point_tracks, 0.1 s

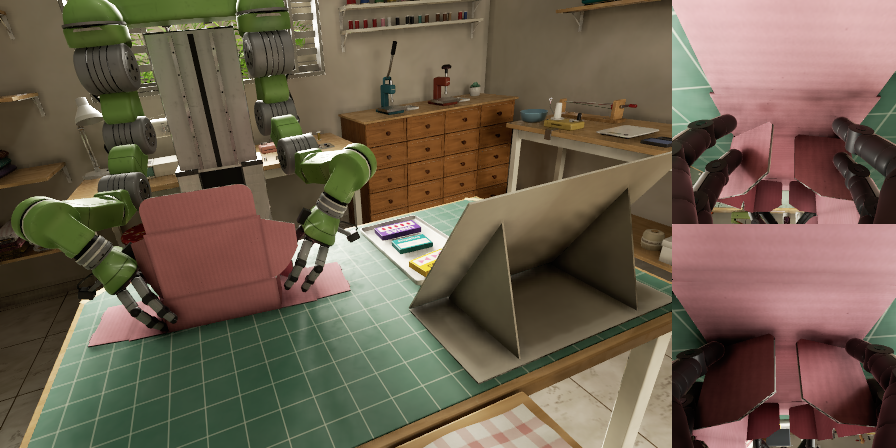R -332 155 764, 62 63 46, -28 -38 88, 100, tips 18 -57 146, 18 59 146, -18 78 142, -18 -77 143. L -88 100 813, -48 84 24, 22 39 -89, 79, tips 19 47 146, 18 -47 146, -18 -46 151, -18 54 150. Base. Camera 453, -9 -91 -41
0: (115.4, 265.7, 0.708)
1: (165.4, 318.3, 0.711)
2: (171.8, 284.7, 0.817)
3: (0.018, -0.057, 0.146)
4: (0.018, 0.059, 0.146)
5: (-0.018, 0.078, 0.142)
6: (-0.018, -0.077, 0.143)
10: (320.5, 222.3, 0.784)
11: (297.0, 282.0, 0.769)
12: (291.1, 258.9, 0.857)
13: (0.019, 0.047, 0.146)
14: (0.018, -0.047, 0.146)
15: (-0.018, -0.046, 0.151)
16: (-0.018, 0.054, 0.150)
base: (0.000, 0.000, 0.000)

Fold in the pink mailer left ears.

0: (118.3, 269.6, 0.716)
1: (167.8, 321.9, 0.716)
2: (173.8, 287.7, 0.826)
4: (0.018, 0.062, 0.147)
5: (-0.018, 0.066, 0.146)
6: (-0.018, -0.072, 0.144)
10: (316.1, 224.1, 0.780)
11: (292.6, 284.2, 0.764)
12: (286.9, 260.8, 0.853)
14: (0.018, -0.047, 0.147)
15: (-0.018, -0.043, 0.152)
16: (-0.018, 0.054, 0.151)
